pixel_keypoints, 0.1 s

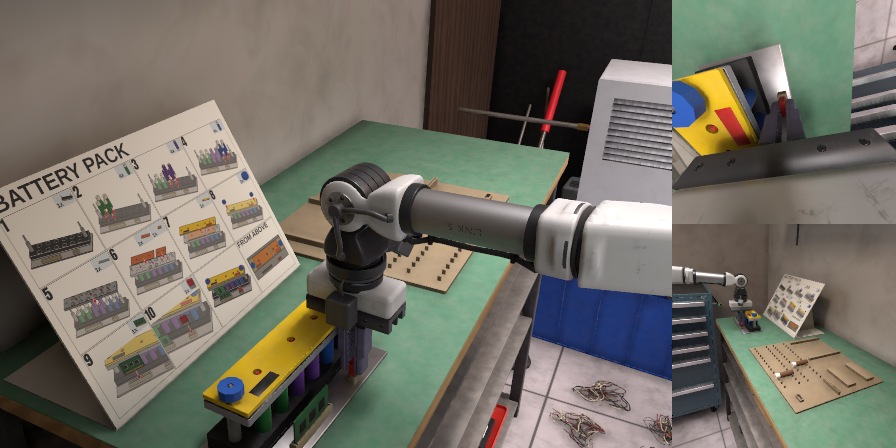R 23 171 817, 0 90 45, 87 22 -45, 8. Base. Camera 557, 0 -89 -45

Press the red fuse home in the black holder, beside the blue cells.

R519580501503695505532711496
